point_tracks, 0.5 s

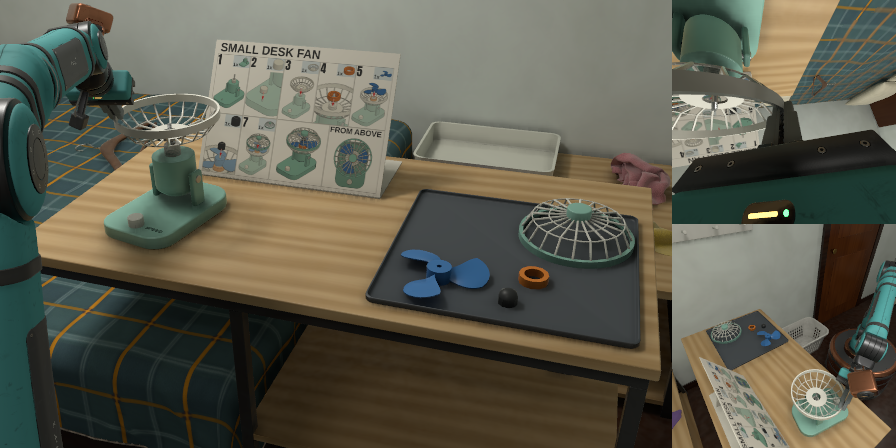R -420 -213 1453, 1 31 95, -100 1 1, 3. Base. Camera 1506, -2 -87 -49
0: (95.1, 80.7, 1.339)
1: (120.7, 111.1, 1.453)
2: (108.7, 111.3, 1.453)
base: (0.000, 0.000, 0.000)

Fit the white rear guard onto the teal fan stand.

0: (98.2, 100.4, 1.356)
1: (122.6, 129.0, 1.470)
2: (112.3, 129.2, 1.471)
